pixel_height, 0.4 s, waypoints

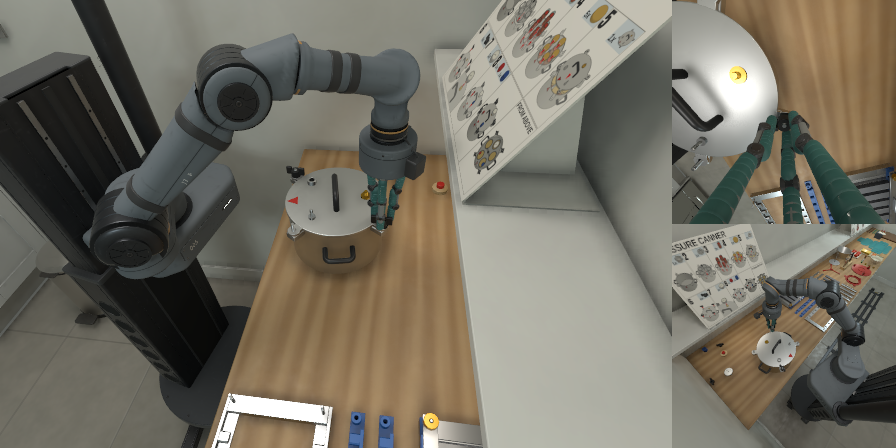R 75 548 551, -1 100 0, 96 1 29, 23. Base. Camera 712, -3 72 70, 100 4 0

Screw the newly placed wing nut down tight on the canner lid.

R381216164500535500490 B500500500
